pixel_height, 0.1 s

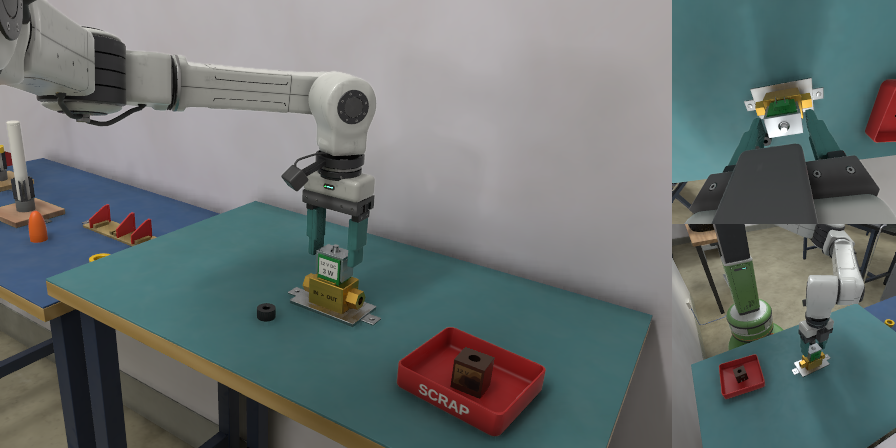R 17 364 825, 0 100 0, 83 0 -55, 60. Camera 460, 2 36 93, 100 -5 0

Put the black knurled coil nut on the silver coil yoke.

R333230128500486500488
